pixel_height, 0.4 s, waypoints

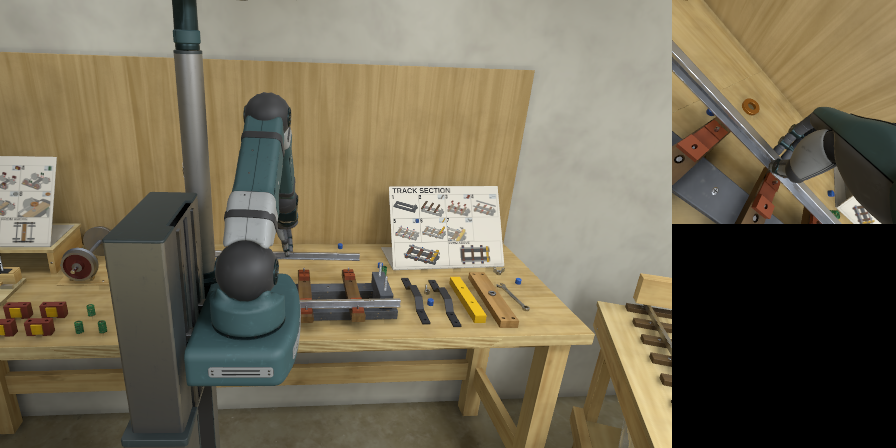R -130 647 1384, 11 99 1, -10 0 100, 8, tips 15 35 125, 21 58 125, 4 57 125. Base. Camera 781, 1 37 93, 100 -4 0

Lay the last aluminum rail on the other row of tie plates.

R287249135500500500492t500510497i500494498m500495498 B590500500
